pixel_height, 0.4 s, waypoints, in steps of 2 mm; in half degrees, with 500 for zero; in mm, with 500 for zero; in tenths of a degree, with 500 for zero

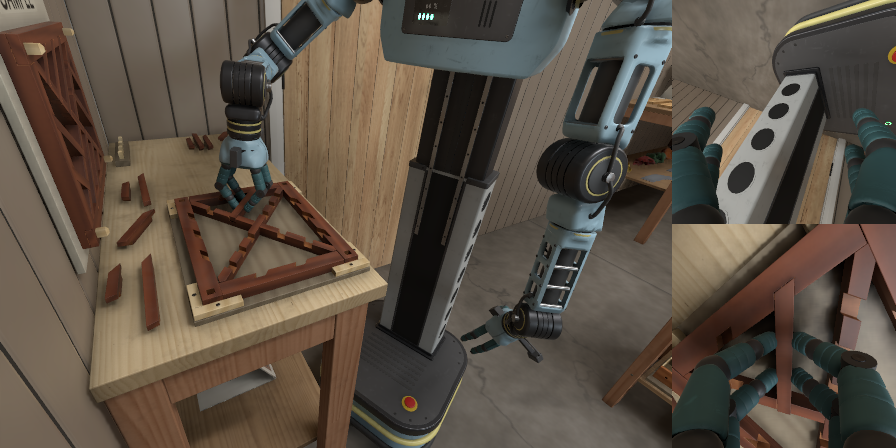R -165 318 591, -8 100 1, 99 8 -12, 9, tips 19 -12 131, 19 13 131, -19 13 131, -19 -12 131. L 440 658 587, 5 80 60, -80 39 -45, 112, tips 19 66 131, 19 -66 131, -19 -66 131, -19 66 131. Base. Camera 1220, 3 52 85, 100 -6 0

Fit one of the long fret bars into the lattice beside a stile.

R244200449500500500491t500502499i500496498m500496498r500504499 L488328281t500500500r500500500 B500500500
